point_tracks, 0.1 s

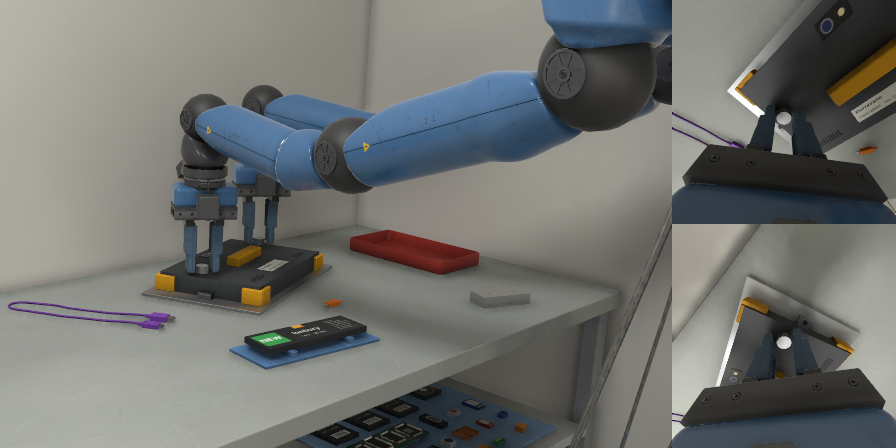R -134 20 1715, -6 97 22, 96 -1 29, 27. L -206 60 1520, -5 97 22, 96 -1 29, 27. Base. Camera 1317, 6 -97 -22
0: (260.8, 166.3, 1.689)
1: (244.9, 234.4, 1.709)
2: (271.2, 234.0, 1.722)
10: (203.5, 185.6, 1.493)
11: (216.5, 261.6, 1.527)
12: (186.4, 262.3, 1.513)
base: (0.000, 0.000, 0.000)

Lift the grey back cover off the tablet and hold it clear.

0: (260.5, 158.0, 1.679)
1: (241.9, 226.5, 1.698)
2: (273.7, 226.4, 1.712)
10: (200.0, 174.0, 1.484)
11: (225.2, 250.7, 1.521)
12: (170.6, 251.3, 1.500)
